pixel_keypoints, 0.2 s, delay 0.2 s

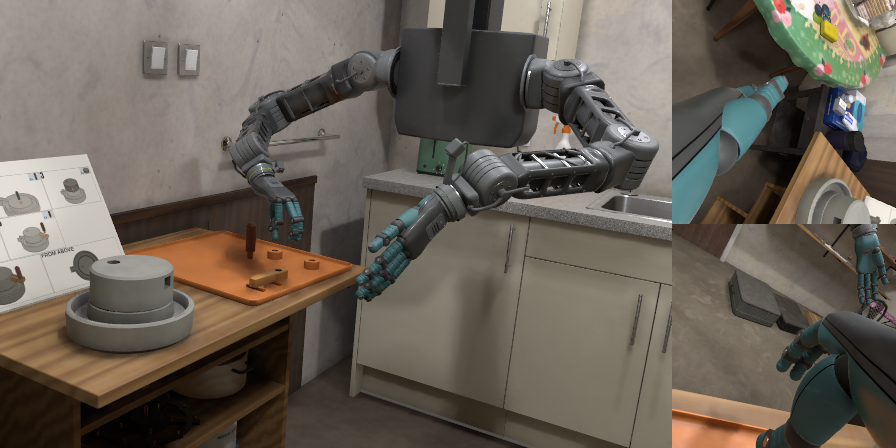R -116 26 1553, 5 100 5, 62 1 -78, 61, tips 14 9 125, 24 84 125, 6 85 125, -10 40 66. L 35 14 1093, -94 4 35, 17 -82 55, 29, tips 55 -104 74, 27 -144 97, 5 -153 102, -18 -145 97. Base. Camera 518, 7 -97 -23

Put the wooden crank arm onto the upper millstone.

R454454551432526537461531548t500500500i500500500m500500500r500500500 L595507500523494499519528501t500500501i500500500m499500500r500500500 B500500500
